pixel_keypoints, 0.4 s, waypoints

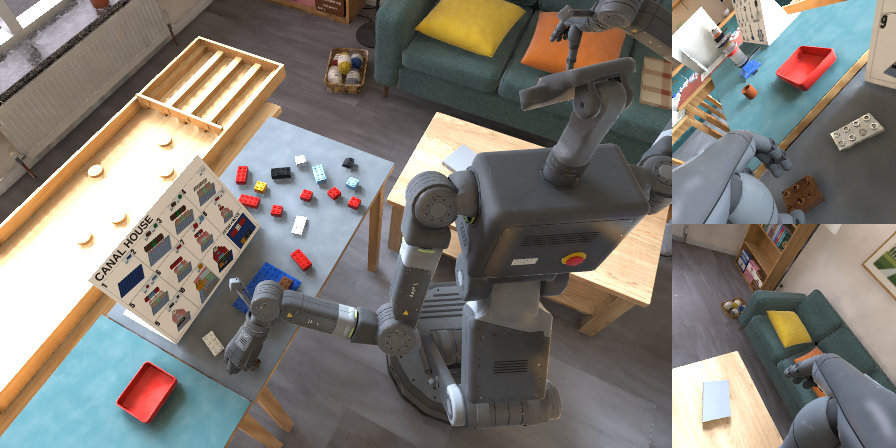R 578 -439 1171, 4 53 85, -5 -85 53, 96, tips 15 -12 123, 21 106 124, 4 106 125, -13 107 122, -28 104 102. L -227 334 1166, 4 53 85, 67 -65 37, 44, tips 15 -17 124, 23 -76 125, 6 -76 125, -10 -40 66, -22 -39 60. Base. Camera 1207, -4 -53 -85

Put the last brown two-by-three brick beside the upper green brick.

R743178500 L403678522423684521403715519t500501500i500500500r500500499l500500500 B500500500
